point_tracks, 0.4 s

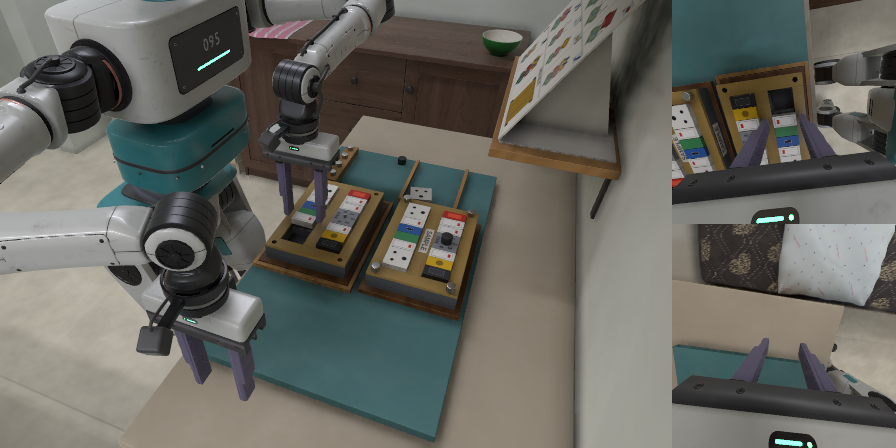R -148 206 625, 1 77 64, -93 -23 29, 56. L -60 -25 913, 1 77 64, -93 -23 29, 56. Base. Camera 658, 0 -77 -64
0: (206.8, 321.0, 0.548)
1: (248.4, 388.3, 0.614)
2: (198.9, 369.7, 0.636)
10: (300.3, 156.4, 0.836)
11: (286.0, 205.5, 0.924)
12: (321.8, 214.2, 0.902)
base: (0.000, 0.000, 0.000)

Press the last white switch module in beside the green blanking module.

0: (206.9, 321.1, 0.548)
1: (248.5, 388.3, 0.614)
2: (199.0, 369.7, 0.636)
10: (300.3, 156.5, 0.836)
11: (294.2, 207.6, 0.919)
12: (313.0, 212.2, 0.907)
